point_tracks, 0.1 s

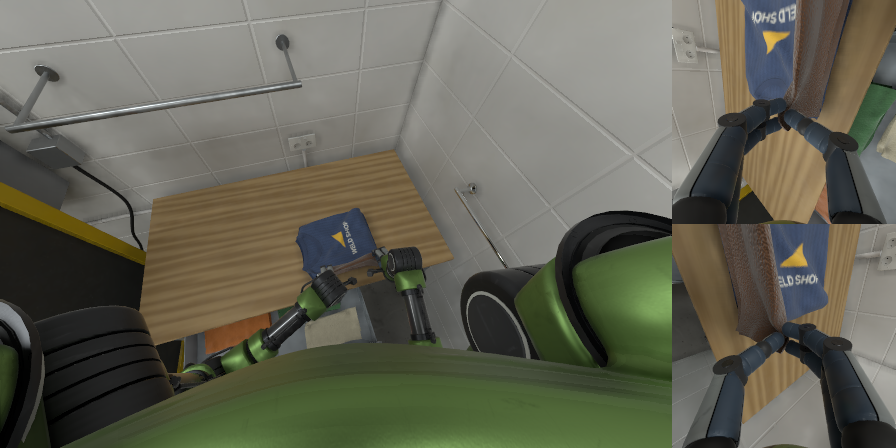R 158 121 850, -21 -21 95, -24 -94 -26, 0, tips 0 -9 146, 12 7 147, -12 7 147. L -29 177 820, -12 -26 96, 23 93 28, 0, tips 0 9 144, 12 -6 148, -12 -8 145. Base. Head -8 62. Camera 1806, 0 -47 -88
0: (390.9, 267.4, 0.736)
1: (377.1, 257.2, 0.853)
2: (376.1, 252.4, 0.848)
3: (0.000, -0.009, 0.146)
4: (0.012, 0.007, 0.147)
5: (-0.012, 0.007, 0.147)
10: (330.5, 289.1, 0.705)
11: (327.8, 273.7, 0.823)
12: (326.5, 269.0, 0.817)
13: (0.000, 0.009, 0.144)
14: (0.012, -0.006, 0.148)
15: (-0.012, -0.008, 0.145)
base: (0.000, 0.000, 0.000)
head: (-0.138, 1.083)

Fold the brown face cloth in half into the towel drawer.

0: (392.0, 266.9, 0.738)
1: (378.0, 256.9, 0.855)
2: (377.0, 252.1, 0.850)
3: (0.000, 0.008, 0.137)
4: (0.012, -0.007, 0.141)
5: (-0.012, -0.006, 0.141)
10: (331.9, 288.4, 0.706)
11: (328.9, 273.3, 0.824)
12: (327.6, 268.5, 0.819)
13: (0.000, -0.004, 0.138)
14: (0.012, 0.009, 0.140)
15: (-0.012, 0.000, 0.141)
base: (-0.002, 0.005, 0.003)
